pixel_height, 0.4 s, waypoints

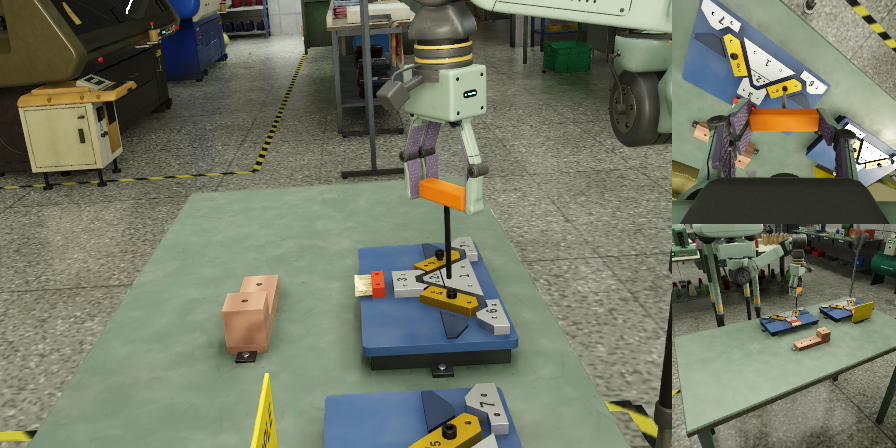R 112 264 803, 1 100 0, 54 0 -84, 79. Base. Camera 446, -2 34 94, 100 7 0

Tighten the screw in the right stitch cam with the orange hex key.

R438173201499416500489 B500500500
